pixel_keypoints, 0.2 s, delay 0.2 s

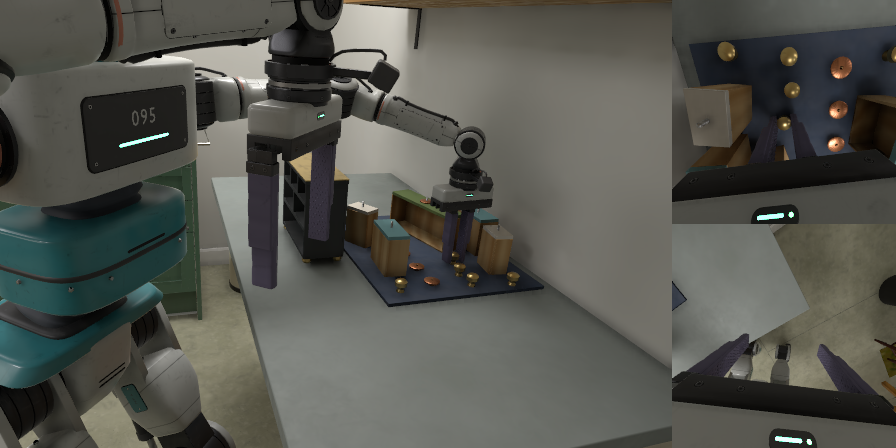R -46 29 577, -6 93 36, -36 32 -88, 128. L 266 72 1167, -5 93 36, -93 9 -37, 24. Base. Camera 497, 6 -93 -36

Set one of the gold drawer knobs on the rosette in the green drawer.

R461379500 L624462496610538498623536494
